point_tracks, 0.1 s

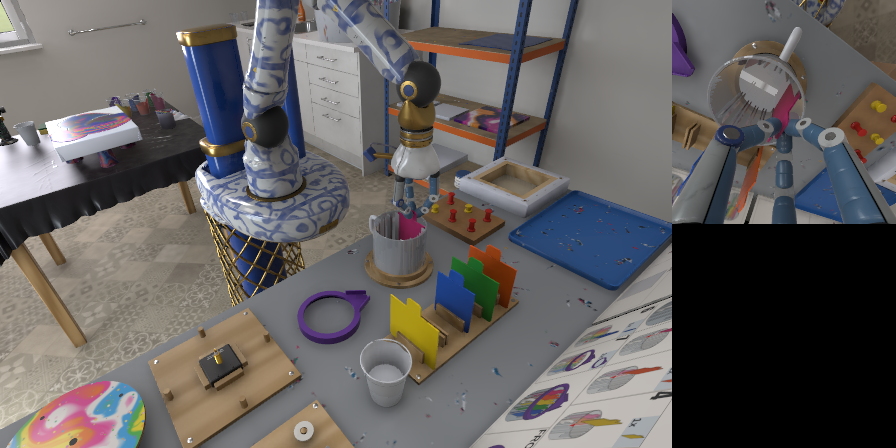R 158 -28 803, 8 82 56, 80 -39 46, 3, tips 0 -11 147, 7 5 147, -7 5 147. Camera 570, -7 -82 -56
0: (414.4, 155.3, 0.736)
1: (408.2, 211.2, 0.798)
2: (416.1, 207.1, 0.809)
3: (0.000, -0.011, 0.147)
4: (0.007, 0.005, 0.147)
5: (-0.007, 0.005, 0.147)

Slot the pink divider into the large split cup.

0: (414.9, 150.3, 0.730)
1: (407.9, 207.5, 0.791)
2: (417.4, 202.5, 0.804)
3: (0.000, -0.015, 0.146)
4: (0.010, 0.007, 0.146)
5: (-0.011, 0.007, 0.146)
